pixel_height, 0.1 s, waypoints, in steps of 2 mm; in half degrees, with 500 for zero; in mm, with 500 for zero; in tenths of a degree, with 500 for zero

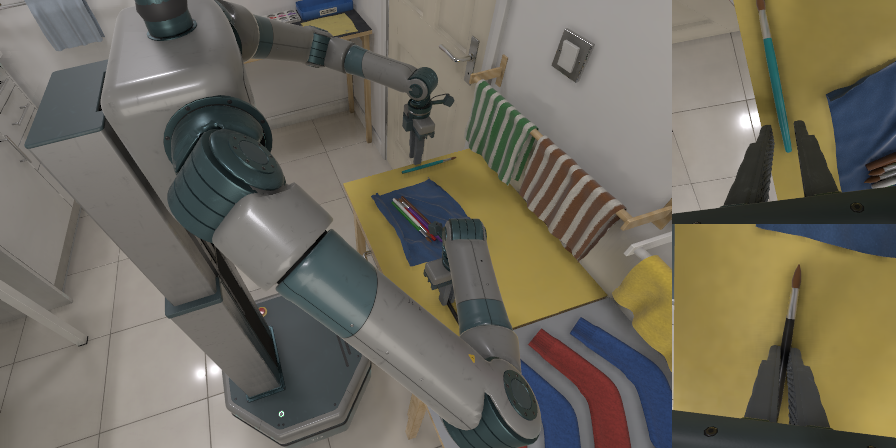R 199 868 449, 0 100 0, 95 0 30, 9. L 182 822 936, 0 100 -1, 26 -1 -97, 24. Base. Camera 1641, -7 77 63, 100 9 0

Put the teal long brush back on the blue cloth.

R446297386501500500497 L415156408500497501500 B500500500
